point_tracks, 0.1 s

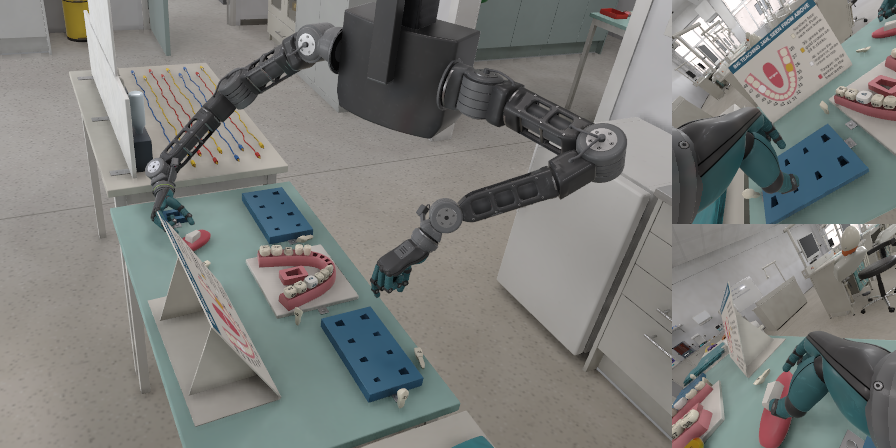R -439 6 1779, 74 65 -16, -53 43 -73, 30, tips 15 16 124, 15 79 125, 6 44 73, -10 40 65. L 123 153 1441, -9 83 55, 90 -17 40, 28, tips 15 -17 124, 15 -77 125, 6 -43 74, -10 -40 66. Base. Camera 1082, 9 -83 -55
0: (152.6, 198.1, 1.798)
1: (187.8, 221.3, 1.797)
2: (175.4, 228.8, 1.761)
3: (0.015, 0.016, 0.124)
4: (0.015, 0.079, 0.125)
5: (0.006, 0.044, 0.073)
6: (-0.010, 0.040, 0.065)
10: (395.5, 246.8, 1.376)
11: (397.0, 286.7, 1.451)
12: (379.0, 291.0, 1.431)
13: (0.015, -0.017, 0.124)
14: (0.015, -0.077, 0.125)
15: (0.006, -0.043, 0.074)
16: (-0.010, -0.040, 0.066)
base: (0.000, 0.000, 0.000)

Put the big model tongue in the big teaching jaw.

0: (157.7, 202.9, 1.799)
1: (193.9, 225.6, 1.802)
2: (179.7, 234.4, 1.759)
3: (0.015, 0.010, 0.125)
4: (0.014, 0.083, 0.126)
5: (0.006, 0.044, 0.075)
6: (-0.010, 0.041, 0.066)
10: (395.3, 247.0, 1.376)
11: (396.8, 286.8, 1.451)
12: (378.8, 291.2, 1.431)
